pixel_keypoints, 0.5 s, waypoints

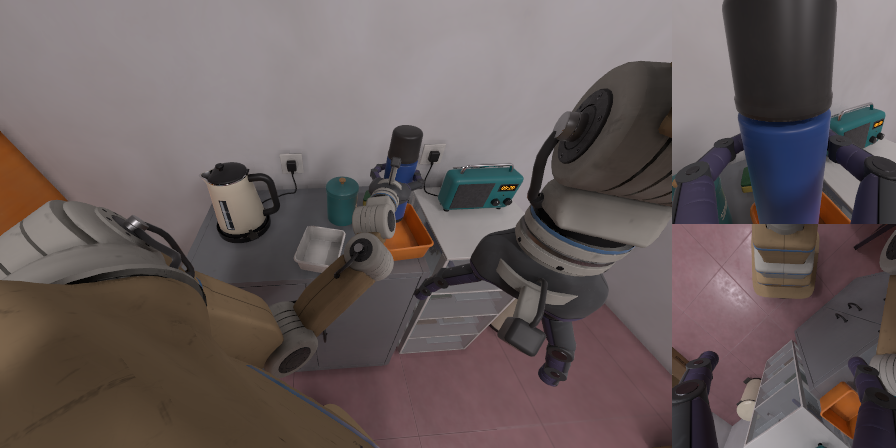R 171 124 292, 0 72 69, -75 -45 48, 126, tips 0 -74 146, 0 74 147. L 164 -139 630, 39 -57 72, 92 27 -28, 64, tips 0 42 146, 0 -38 146. Camera 605, 0 -72 -69

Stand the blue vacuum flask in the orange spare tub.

R697564499712721500585599499 L562460537587433530562424527t500470493i500542486
